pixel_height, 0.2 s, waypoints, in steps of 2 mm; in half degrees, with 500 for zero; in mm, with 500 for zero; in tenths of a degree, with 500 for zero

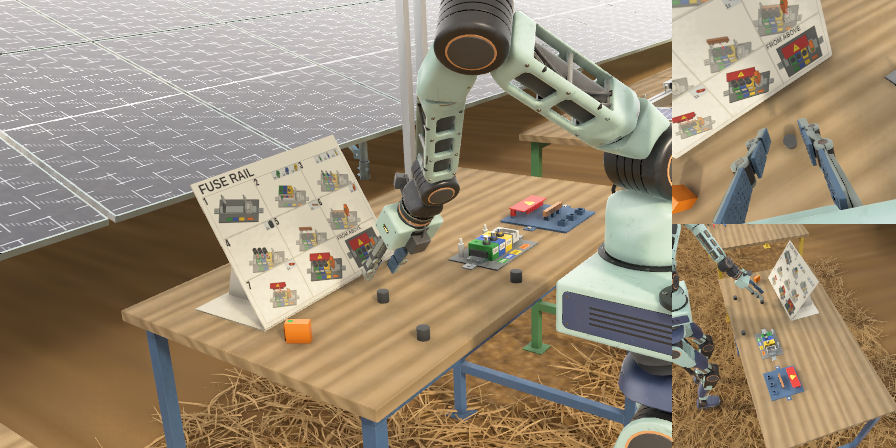R 41 565 1379, -32 75 57, 87 0 49, 46. Base. Camera 1491, -3 32 95, 100 8 0

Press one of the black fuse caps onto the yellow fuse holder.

R383284444500501500500 B500500500
